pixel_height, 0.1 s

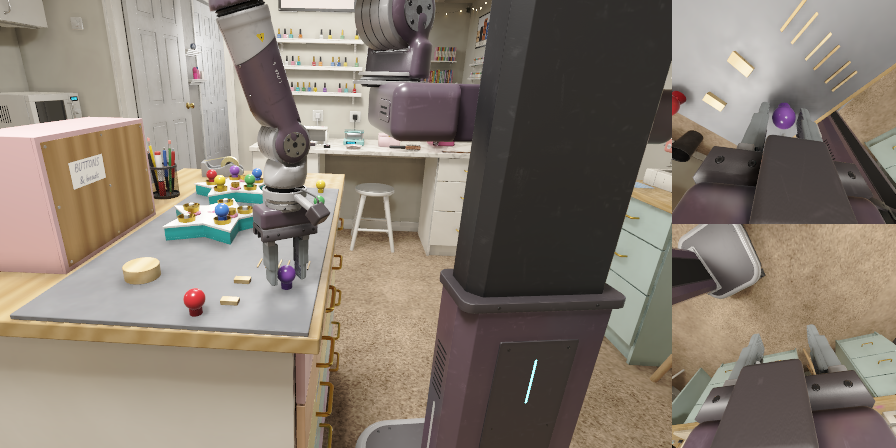R 512 170 1047, 0 100 0, 13 0 99, 63. L -78 311 597, 0 100 0, 87 0 50, 41. Base. Camera 348, 1 35 94, 100 -2 0

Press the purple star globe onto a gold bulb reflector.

R523152178 L285272036500500500474 B500500500
